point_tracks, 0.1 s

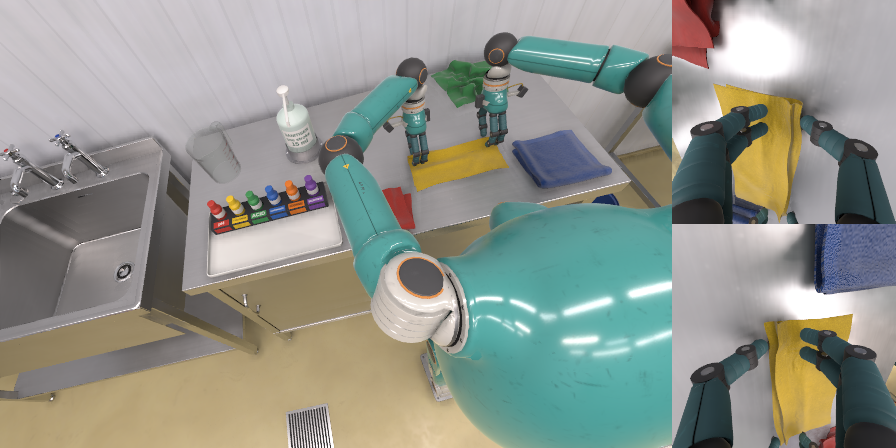R 434 -250 926, 21 67 71, 14 70 -70, 35, tips 0 -27 145, 12 26 147, -12 25 146. L 230 -199 938, 22 67 71, -14 -70 70, 36, tips 0 27 145, 12 -26 146, -12 -26 147. Base. Camera 1665, -18 -50 -85
0: (492.9, 95.4, 0.841)
1: (482.7, 130.6, 0.945)
2: (491.7, 140.5, 0.907)
3: (0.000, -0.027, 0.145)
4: (0.012, 0.026, 0.147)
5: (-0.012, 0.025, 0.146)
10: (412.7, 116.7, 0.853)
11: (411.6, 148.9, 0.958)
12: (417.7, 159.5, 0.918)
13: (0.000, 0.027, 0.145)
14: (0.012, -0.026, 0.146)
15: (-0.012, -0.026, 0.147)
base: (0.000, 0.000, 0.000)

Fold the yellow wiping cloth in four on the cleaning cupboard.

0: (493.0, 95.1, 0.841)
1: (482.4, 130.0, 0.947)
2: (491.2, 140.1, 0.908)
3: (0.000, -0.027, 0.146)
4: (0.012, 0.026, 0.146)
5: (-0.012, 0.025, 0.147)
10: (412.7, 116.3, 0.853)
11: (411.7, 148.4, 0.958)
12: (417.7, 159.0, 0.920)
13: (0.000, 0.026, 0.145)
15: (-0.012, -0.025, 0.147)
